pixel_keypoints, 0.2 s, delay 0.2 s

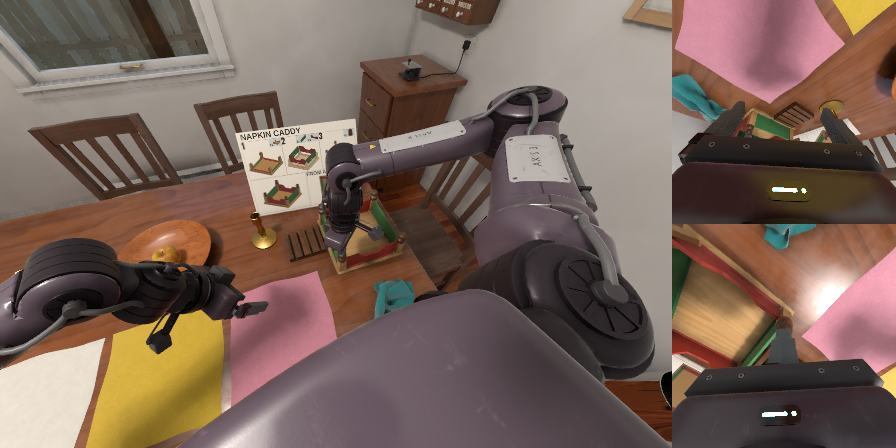R 17 74 638, 0 62 79, -45 70 -55, 0. L -208 151 502, 23 28 93, -83 -44 34, 110. Base. Head -33 52. Camera 673, 0 -61 -79

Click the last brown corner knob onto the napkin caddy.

R507497489510524508500548473 L365599497 B500500500
